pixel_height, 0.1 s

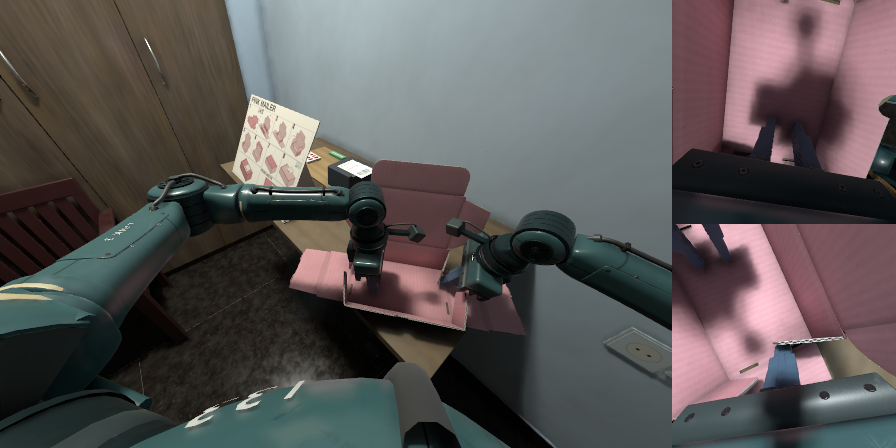R 244 414 289, -23 93 30, 42 -18 89, 0. L 86 423 293, 17 98 -5, -26 0 -97, 24. Base. Camera 439, 0 65 76, 100 0 0

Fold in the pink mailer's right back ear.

R433273022502499495501 L373284005499500500501 B500500500
